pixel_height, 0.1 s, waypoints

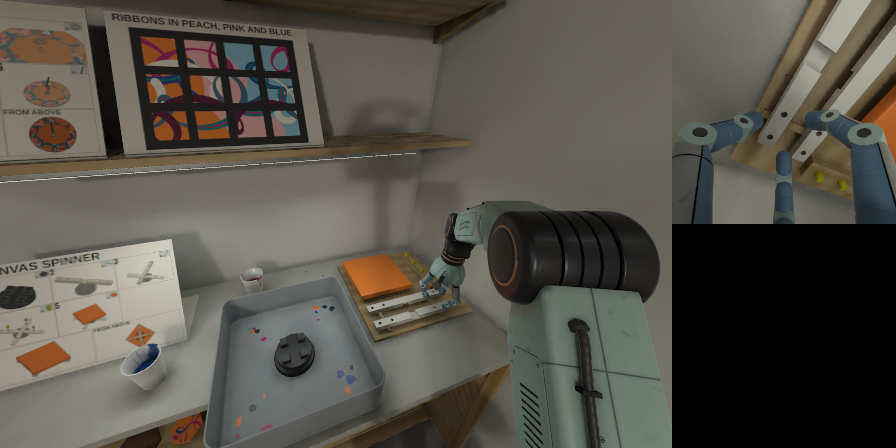R 321 530 514, -2 100 4, -30 -5 95, 48, tips 0 -32 147, 28 16 147, -27 16 147. Base. Camera 613, 0 47 88, 100 0 0

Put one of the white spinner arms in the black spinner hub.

R435296075495498496501t500500500i500500500m500500500 B500500500
